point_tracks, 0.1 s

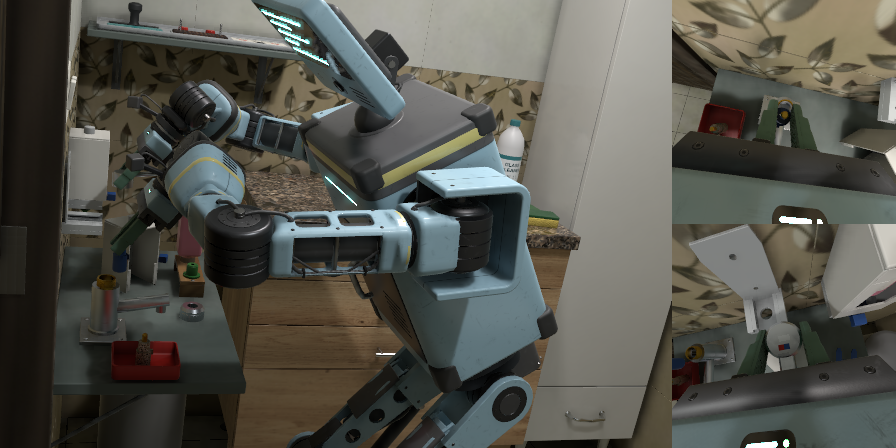R -432 -91 1621, -70 71 6, -26 -33 91, 41. L -378 35 1406, -69 72 6, -27 -33 91, 17. Base. Camera 1441, 14 -94 -30
0: (161.1, 135.0, 1.615)
1: (120.1, 182.0, 1.594)
2: (119.7, 173.7, 1.649)
10: (165.0, 193.3, 1.399)
11: (118.0, 239.5, 1.423)
12: (118.5, 246.9, 1.389)
base: (0.000, 0.000, 0.000)

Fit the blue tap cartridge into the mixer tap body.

0: (161.3, 134.9, 1.615)
1: (120.3, 181.2, 1.598)
2: (119.9, 174.2, 1.645)
10: (152.8, 194.3, 1.410)
11: (106.0, 243.7, 1.417)
12: (107.7, 247.7, 1.400)
